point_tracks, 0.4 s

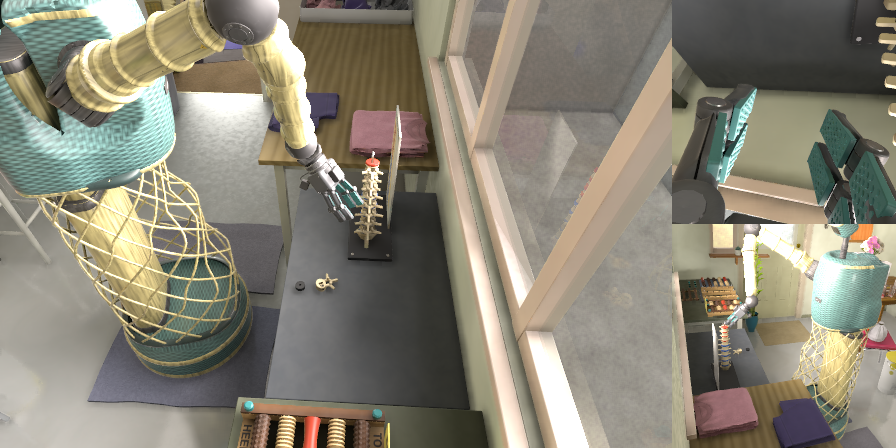R 37 -45 1237, 57 74 35, 45 -64 63, 56. Base. Camera 1171, 0 -69 -72
0: (323.9, 174.4, 1.195)
1: (342.3, 215.6, 1.214)
2: (353.7, 199.3, 1.261)
base: (0.000, 0.000, 0.000)

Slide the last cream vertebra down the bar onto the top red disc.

0: (315.3, 205.3, 1.224)
1: (339.9, 240.2, 1.255)
2: (343.8, 221.7, 1.307)
